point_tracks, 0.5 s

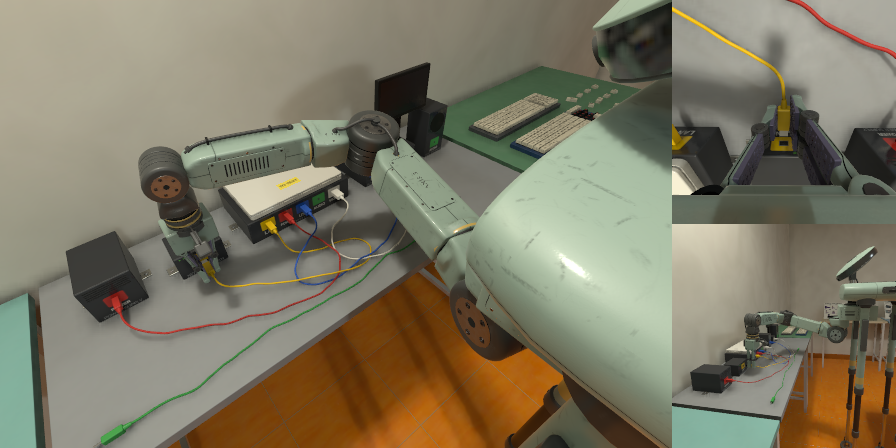R -269 92 717, 2 69 72, -80 44 -40, 15. Base. Camera 591, -6 -74 -67
0: (188.7, 227.7, 0.630)
1: (215.2, 262.5, 0.724)
2: (199.4, 270.6, 0.710)
base: (0.000, 0.000, 0.000)

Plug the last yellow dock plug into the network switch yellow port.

0: (188.7, 226.7, 0.635)
1: (211.3, 263.4, 0.725)
2: (202.2, 268.0, 0.717)
